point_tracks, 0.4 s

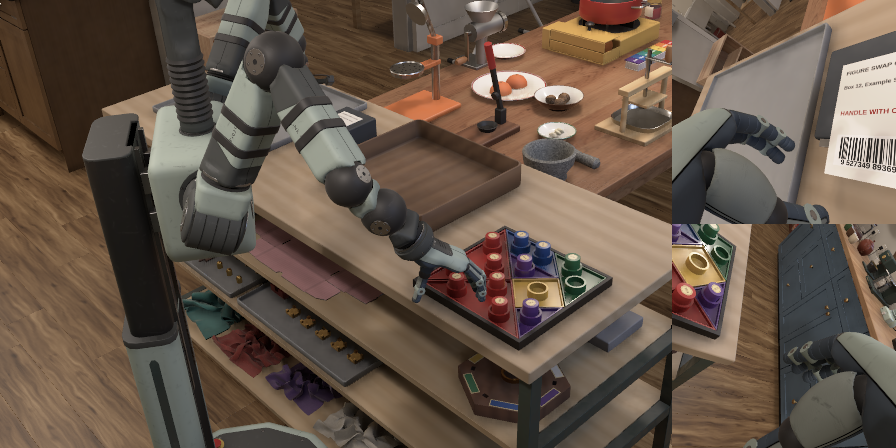R 179 111 1369, 8 84 53, 99 -13 5, 81, tips 13 -10 103, 18 89 104, 3 90 105, -11 90 102. L -76 -288 2216, 9 85 52, 2 52 -86, 49, tips 13 -8 105, 20 -70 105, 5 -70 105, -8 -34 55. Base. Camera 1039, -9 -84 -53
0: (445.2, 229.6, 1.305)
1: (415.5, 296.2, 1.366)
2: (476.8, 287.9, 1.371)
3: (0.013, -0.010, 0.103)
4: (0.018, 0.089, 0.104)
5: (0.003, 0.090, 0.105)
6: (-0.011, 0.090, 0.102)
10: (301.1, 69.1, 2.154)
11: (305.8, 118.0, 2.186)
12: (306.2, 107.2, 2.246)
13: (0.013, -0.008, 0.105)
14: (0.020, -0.070, 0.105)
15: (0.005, -0.070, 0.105)
16: (-0.008, -0.034, 0.055)
base: (0.000, 0.000, 0.000)

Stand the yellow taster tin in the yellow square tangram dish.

0: (445.2, 229.6, 1.305)
1: (415.4, 296.1, 1.366)
2: (476.7, 287.7, 1.371)
10: (266.4, 71.5, 2.199)
11: (275.6, 118.8, 2.232)
12: (269.3, 109.4, 2.289)
14: (0.020, -0.071, 0.105)
16: (-0.008, -0.033, 0.055)
